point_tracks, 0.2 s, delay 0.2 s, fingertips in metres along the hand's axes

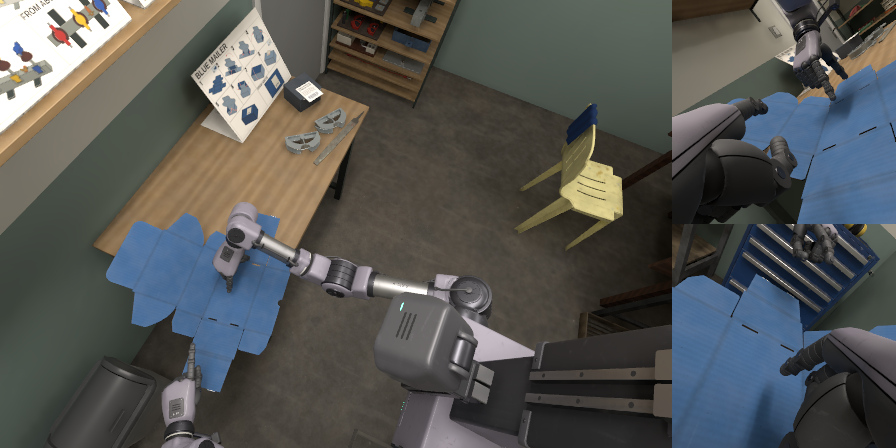R -314 156 1070, -11 44 89, -46 77 -43, 71, tips 15 -12 123, 26 103 125, 5 44 74, -11 40 66, -27 38 60. L -389 420 929, -20 -6 98, 13 99 9, 0, tips 33 -78 96, 30 -143 97, 5 -40 64, -11 -38 58, -27 -36 55. Base. Camera 1940, 10 -42 -90
0: (229.2, 259.3, 0.963)
1: (244.0, 260.4, 1.090)
2: (227.0, 284.4, 1.051)
3 thumb: (0.015, -0.012, 0.123)
4 index: (0.026, 0.103, 0.125)
5 middle: (0.005, 0.044, 0.074)
6 ring: (-0.011, 0.040, 0.066)
7 little: (-0.027, 0.038, 0.060)
10: (182.8, 401.2, 0.811)
11: (193.9, 379.3, 0.930)
12: (192.7, 372.4, 0.928)
13 thumb: (0.033, -0.078, 0.096)
14 index: (0.030, -0.143, 0.097)
15 middle: (0.005, -0.040, 0.064)
16 ring: (-0.011, -0.038, 0.058)
17 little: (-0.027, -0.036, 0.055)
base: (0.000, 0.000, 0.000)

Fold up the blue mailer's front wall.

0: (232.0, 263.6, 1.000)
1: (245.8, 264.2, 1.127)
2: (229.5, 287.5, 1.087)
4 index: (0.026, 0.105, 0.125)
6 ring: (-0.012, 0.040, 0.066)
7 little: (-0.027, 0.038, 0.059)
10: (183.5, 401.0, 0.812)
11: (194.6, 379.1, 0.931)
12: (193.4, 372.2, 0.929)
14 index: (0.030, -0.144, 0.096)
17 little: (-0.026, -0.036, 0.055)
